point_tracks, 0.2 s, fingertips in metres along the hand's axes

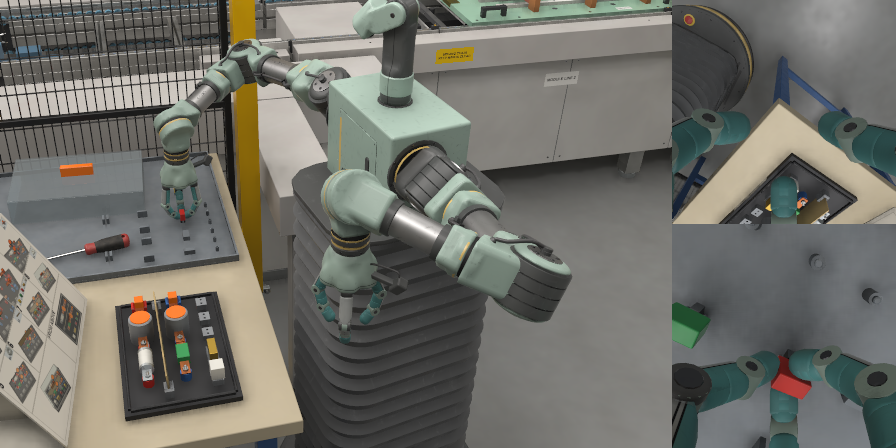R -384 -30 2066, -3 83 56, 27 54 -80, 9, tips 0 -12 146, 11 6 146, -11 6 146. L 17 157 1333, -3 83 56, -9 55 -83, 48, tips 0 32 146, 28 -16 146, -28 -16 147. Base. Camera 2027, 3 -83 -56
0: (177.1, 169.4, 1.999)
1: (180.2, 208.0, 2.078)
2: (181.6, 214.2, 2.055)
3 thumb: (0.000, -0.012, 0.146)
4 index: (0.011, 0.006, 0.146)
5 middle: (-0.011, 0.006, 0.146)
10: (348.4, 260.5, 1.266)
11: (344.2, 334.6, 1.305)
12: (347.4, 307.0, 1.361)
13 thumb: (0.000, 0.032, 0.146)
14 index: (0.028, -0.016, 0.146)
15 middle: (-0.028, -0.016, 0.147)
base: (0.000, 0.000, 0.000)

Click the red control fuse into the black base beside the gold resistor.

0: (177.0, 169.4, 1.999)
1: (180.3, 209.0, 2.073)
2: (181.3, 213.3, 2.057)
3 thumb: (0.000, 0.003, 0.138)
4 index: (-0.008, -0.004, 0.133)
5 middle: (0.007, -0.004, 0.134)
10: (348.4, 260.5, 1.266)
11: (344.2, 334.7, 1.305)
12: (347.4, 307.0, 1.361)
